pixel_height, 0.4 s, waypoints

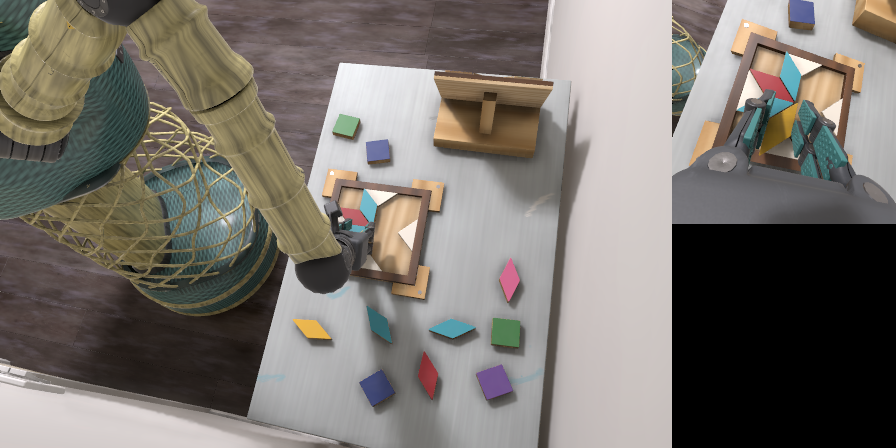R -129 1011 397, 13 83 54, 97 -1 -23, 33. Camera 1077, -15 91 38, 99 17 0

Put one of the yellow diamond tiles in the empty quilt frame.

R357234064500499500490
